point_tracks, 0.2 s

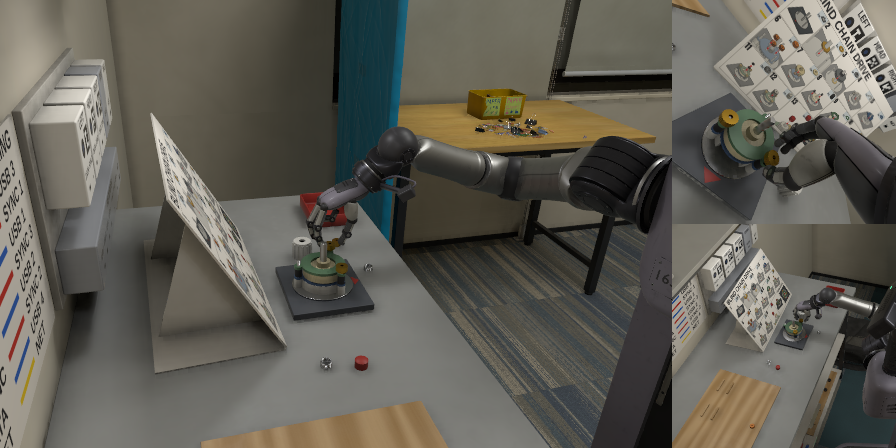R -9 27 1008, -15 90 40, -96 -4 -27, 27, tips 13 20 104, 20 59 106, 5 59 105, -8 34 55. Base. Camera 546, 4 -90 -43
0: (340.5, 175.2, 0.960)
1: (342.7, 238.3, 1.015)
2: (317.6, 237.5, 1.002)
3: (0.013, 0.020, 0.104)
4: (0.020, 0.059, 0.106)
5: (0.005, 0.059, 0.105)
6: (-0.008, 0.034, 0.055)
base: (0.000, 0.000, 0.000)

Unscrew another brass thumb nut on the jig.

0: (339.9, 177.5, 0.952)
1: (341.5, 242.1, 1.003)
2: (317.4, 234.7, 1.013)
4: (0.020, 0.060, 0.106)
5: (0.006, 0.059, 0.106)
